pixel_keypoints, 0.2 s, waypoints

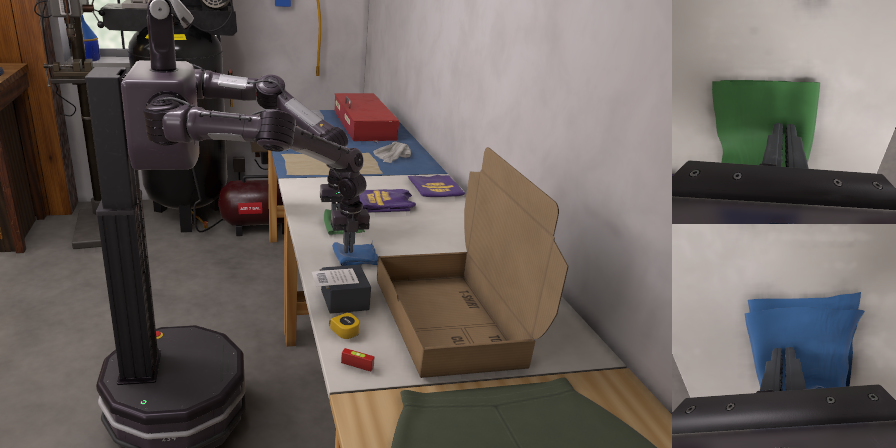R 39 75 1860, -4 90 44, 98 -4 18, 4. L 1 -17 2045, -4 90 43, -99 4 -16, 4. Base. Camera 902, 4 -90 -43

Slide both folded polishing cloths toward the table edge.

R513486502506539502516538503 L501446502494495501504495502 B500500500
